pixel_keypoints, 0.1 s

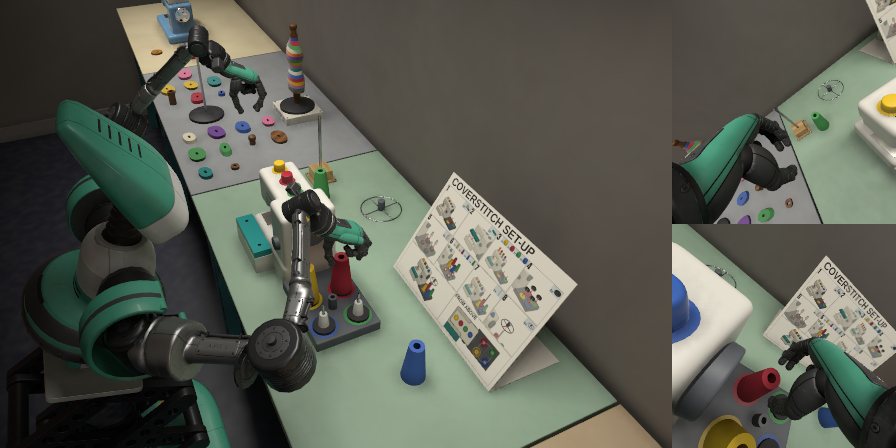R 21 78 1266, 1 77 64, 91 -27 31, 50, tips 15 14 124, 24 79 126, 7 79 125, -10 40 66, -21 39 60. L -239 -319 1486, 0 78 63, -91 26 -32, 29, tips 15 -25 124, 23 -68 125, 7 -68 125, -10 -40 66, -21 -39 60. Base. Camera 1008, 0 -77 -63

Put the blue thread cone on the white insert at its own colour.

R519503474504571476532557476t500500500i500500500m500500500r500500500l500500500 L408263500t500500500i500500500m500501500r500501500l500500500 B500500500
